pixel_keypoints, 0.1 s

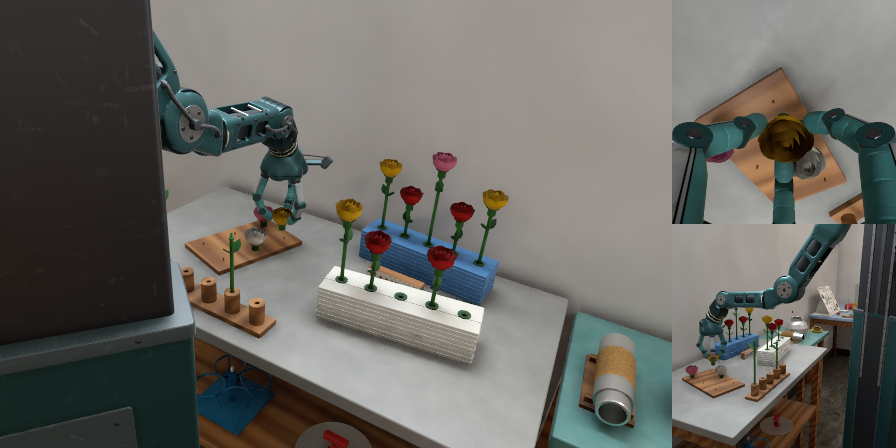R -117 -23 1111, -8 89 46, -30 41 -86, 38, tips 0 -26 152, 24 14 152, -25 14 151. Base. Camera 583, 8 -88 -46

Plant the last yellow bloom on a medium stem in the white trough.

R442395452444470448437481459t500509497i489493496m513493495
